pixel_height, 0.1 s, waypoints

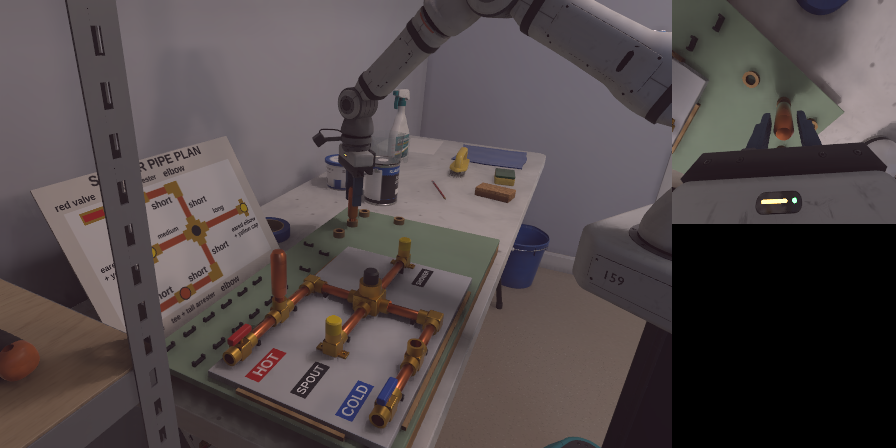R 54 396 1053, 0 100 0, -30 0 95, 36. Base. Camera 509, 1 40 91, 100 -3 0

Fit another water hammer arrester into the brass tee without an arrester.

R353197112500500500464 B501500500
